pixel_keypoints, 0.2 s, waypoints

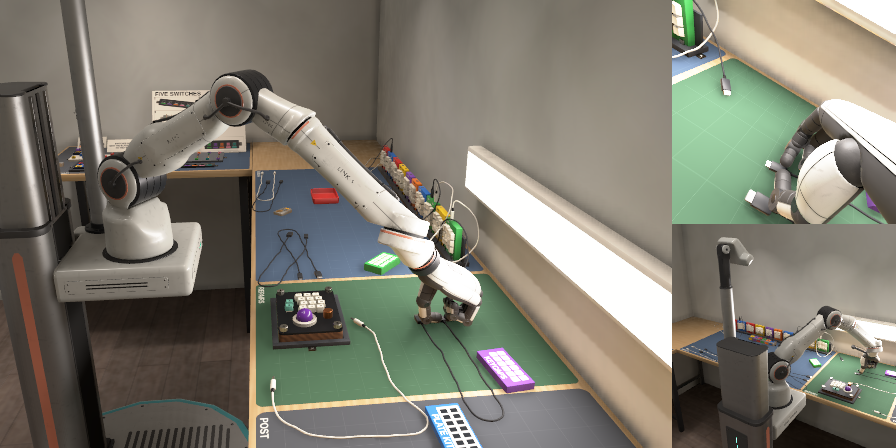R 235 218 1319, -7 85 52, 97 -5 22, 0, tips 24 51 154, 26 79 156, 9 62 98, -14 57 87, -30 57 79. Base. Camera 659, 1 -94 -35

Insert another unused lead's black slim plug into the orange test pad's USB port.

R614579500601645500609644500t501506498i501495498m500500499r499501499l500500499 B500500500
